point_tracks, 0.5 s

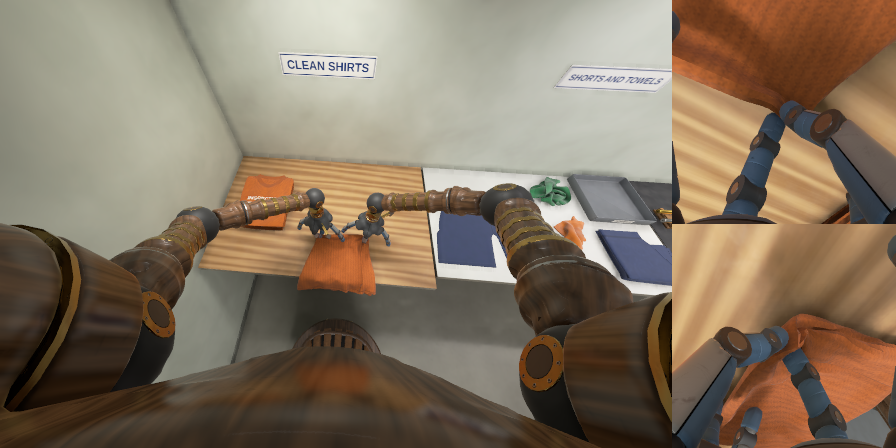R 148 66 1118, -4 52 85, -31 80 -51, 1, tips 0 -8 179, 115 0 177, -4 13 181, -116 0 177. L -77 48 1129, 3 53 85, -31 81 -50, 0, tips 0 8 182, 116 0 177, 2 -10 184, -116 0 177. Base. Head 5 60. Camera 1873, 0 -50 -87
0: (368.9, 223.6, 1.016)
1: (365.2, 234.4, 1.124)
2: (364.2, 237.9, 1.113)
3: (0.000, -0.008, 0.179)
4: (0.115, 0.000, 0.177)
5: (-0.004, 0.013, 0.181)
6: (-0.116, 0.000, 0.177)
10: (317.4, 219.5, 1.028)
11: (319.0, 234.1, 1.124)
12: (320.4, 230.8, 1.134)
13: (0.000, 0.008, 0.182)
14: (0.116, 0.000, 0.177)
15: (0.002, -0.010, 0.184)
16: (-0.116, 0.000, 0.177)
base: (0.000, 0.000, 0.000)
head: (0.086, 1.047)

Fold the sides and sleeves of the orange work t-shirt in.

0: (368.9, 219.5, 1.037)
1: (365.2, 231.5, 1.142)
2: (364.3, 234.7, 1.131)
3: (0.000, 0.017, 0.162)
5: (0.000, -0.027, 0.152)
10: (318.5, 215.6, 1.048)
11: (319.7, 231.1, 1.142)
12: (321.0, 227.9, 1.152)
13: (0.000, -0.022, 0.161)
14: (0.115, 0.000, 0.177)
15: (0.000, 0.035, 0.152)
16: (-0.115, 0.000, 0.177)
